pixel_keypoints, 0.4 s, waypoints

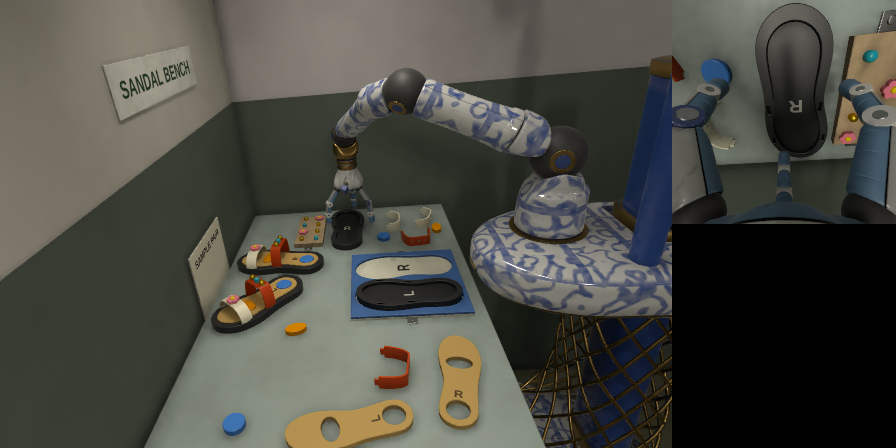R 48 -33 1343, 10 89 44, -78 -20 59, 131, tips 0 -74 147, 63 37 147, -64 37 147. Base. Camera 638, -9 -89 -44

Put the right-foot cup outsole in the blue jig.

R507422556531480558489469551t500500500i501500500m500500500
